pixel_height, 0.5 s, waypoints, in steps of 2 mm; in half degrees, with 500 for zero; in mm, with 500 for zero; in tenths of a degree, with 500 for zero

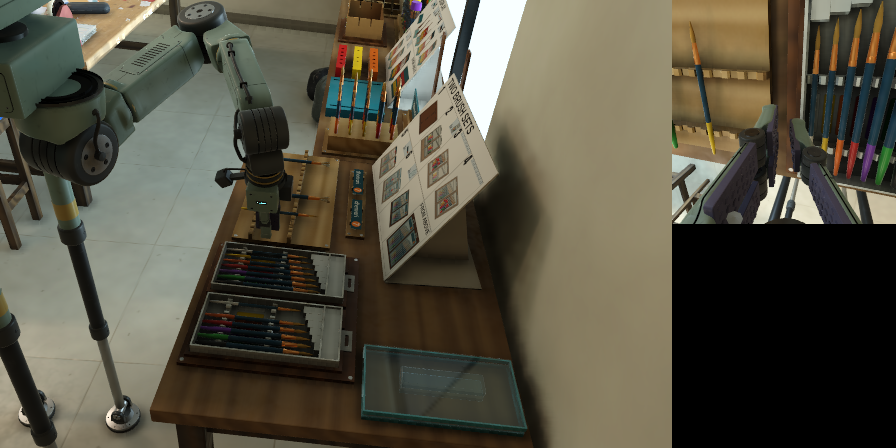R -69 646 817, 2 97 25, -6 25 -97, 10. Base. Camera 1517, 6 61 79, 100 -10 0

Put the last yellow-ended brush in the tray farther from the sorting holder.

R274197433473500502500 B500500500
